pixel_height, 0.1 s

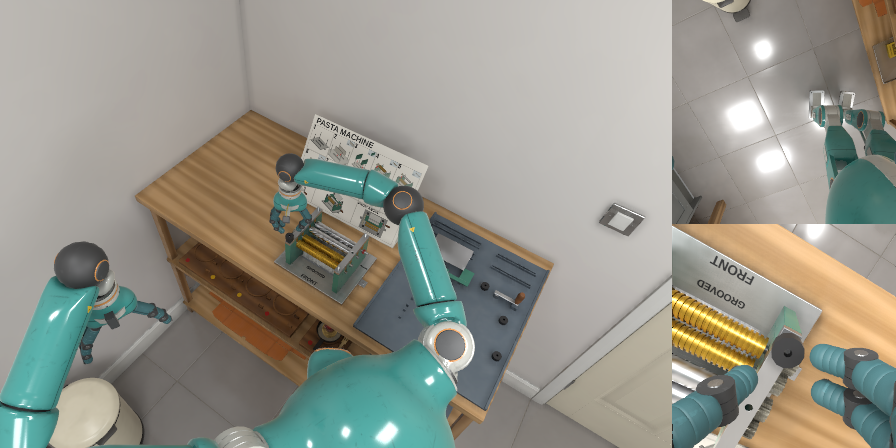R -65 1057 840, -1 100 0, -100 -1 4, 30, tips 0 -24 145, 12 23 147, -12 23 146. L -344 841 392, 0 100 0, 86 0 50, 126, tips 0 75 145, 12 -74 147, -12 -74 147. Base. Camera 1249, 5 78 63, 100 -6 0

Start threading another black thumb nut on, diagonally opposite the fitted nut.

R289223204500500500500t500500500i500500500m500500500 L126334408 B500500500
